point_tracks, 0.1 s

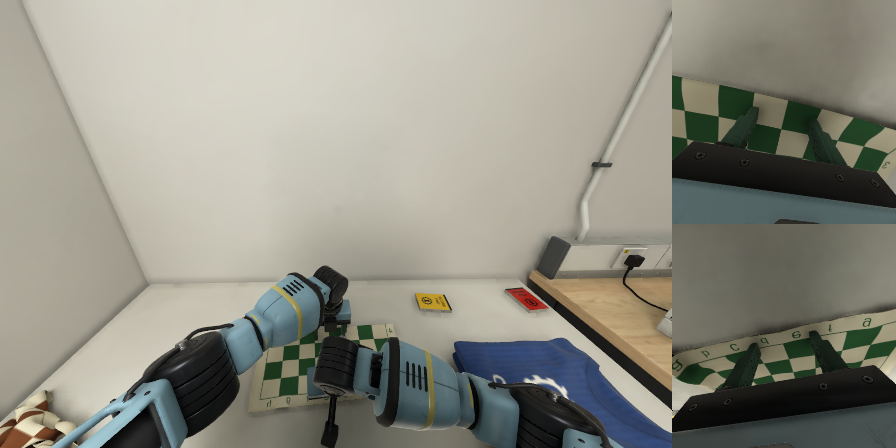R -4 388 523, -3 72 69, -99 5 -10, 69. L -19 325 661, -2 85 52, 100 -3 9, 69. Base. Head 0 25. Camera 1441, 0 -91 -42
0: (334.6, 376.7, 0.440)
1: (351.9, 386.8, 0.527)
2: (314.1, 391.7, 0.518)
10: (328.6, 306.2, 0.599)
11: (343.4, 332.1, 0.665)
12: (313.4, 334.3, 0.657)
base: (0.000, 0.000, 0.000)
head: (0.001, 0.437)

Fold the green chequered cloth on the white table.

0: (334.6, 376.8, 0.441)
1: (351.8, 386.9, 0.529)
2: (314.1, 391.7, 0.520)
10: (328.7, 307.1, 0.600)
11: (343.4, 332.8, 0.666)
12: (313.4, 335.0, 0.658)
head: (0.000, 0.440)
